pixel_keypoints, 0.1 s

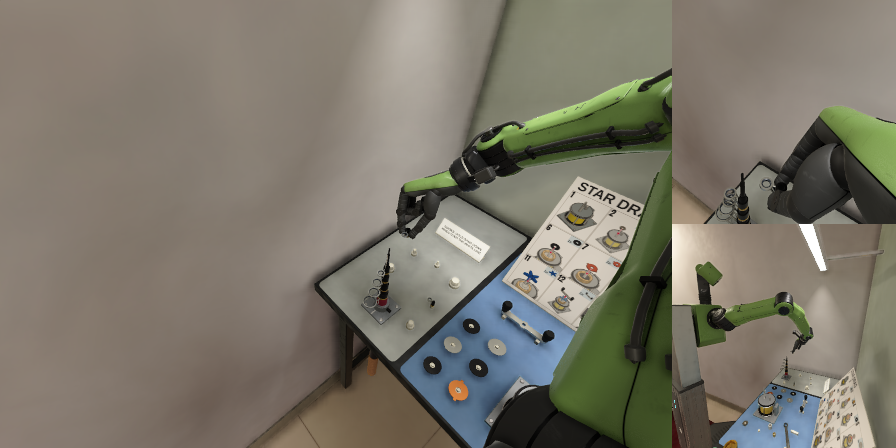R 145 11 660, -23 89 40, -81 -40 43, 0, tips 15 36 125, 16 56 126, 6 45 62, -10 43 55. Base. Head -27 44. Camera 711, -2 -71 -70

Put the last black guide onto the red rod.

R576430469562520470553514469t501513496i502488496m500500500r500499501 B500500500
